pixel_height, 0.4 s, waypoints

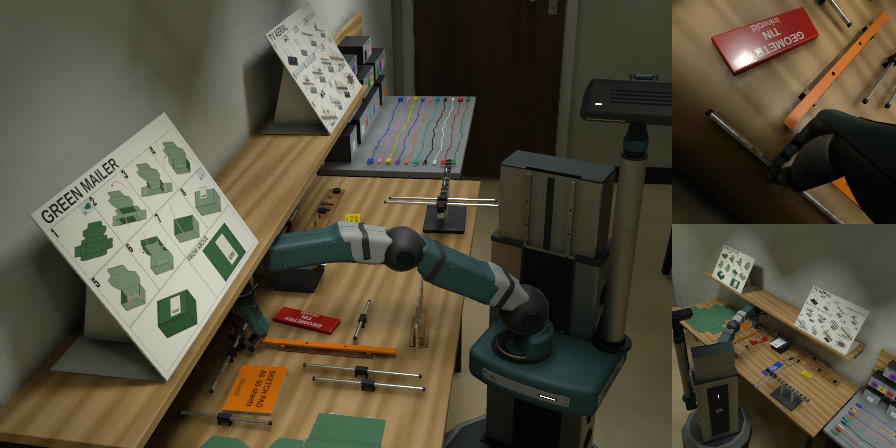R -295 1004 1403, -59 80 12, 78 60 -15, 0, tips 15 37 125, 16 57 127, 7 43 74. Base. Camera 1025, -3 45 89, 100 7 0

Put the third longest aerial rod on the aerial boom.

R235342025499500503500t500509496i501491496m500500497 B500500500
